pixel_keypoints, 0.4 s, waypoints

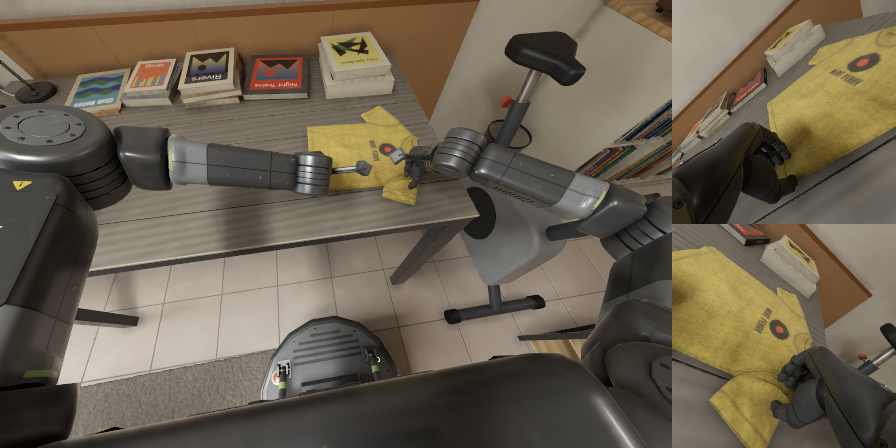R 207 -124 625, 0 48 88, 3 -88 48, 27, tips 15 26 124, 21 69 125, 4 68 125, -12 68 122, -28 70 109. L -47 -115 618, -2 37 93, 14 92 -36, 23, tips 15 -28 124, 21 -66 125, 4 -65 125, -12 -65 122, -28 -67 109. Base. Head -9 52. Camera 1245, 0 -48 -88

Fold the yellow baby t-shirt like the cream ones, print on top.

R588381504574438509572424499t500507500i500493500m500492500r500492500l501490500 L480395501482441508481428499t500494500i500508500m500508500r500508500l500508500 B500500500
